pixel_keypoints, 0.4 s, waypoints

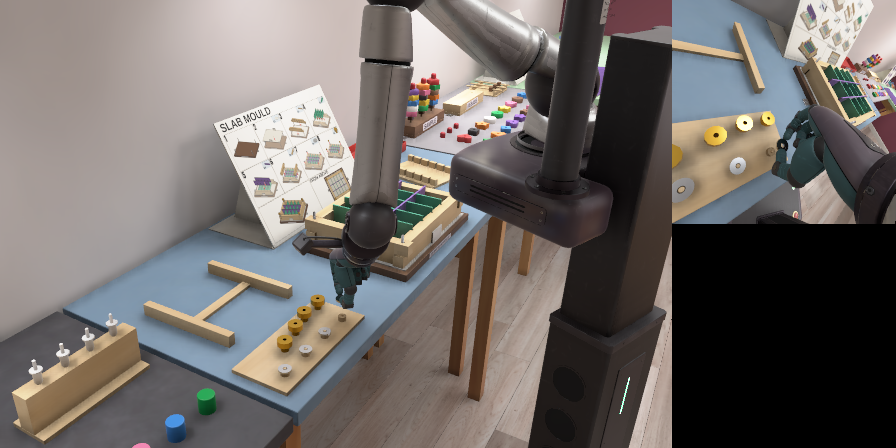R 13 138 1158, 0 90 44, -22 -43 88, 8, tips 18 30 107, 18 62 108, 6 44 69, -10 40 61, -21 40 55. Base. Camera 1524, 1 -90 -44

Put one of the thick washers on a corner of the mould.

R497460554496550554498542548t499504497i501496498m500500496r500501497l500500497 B500500500
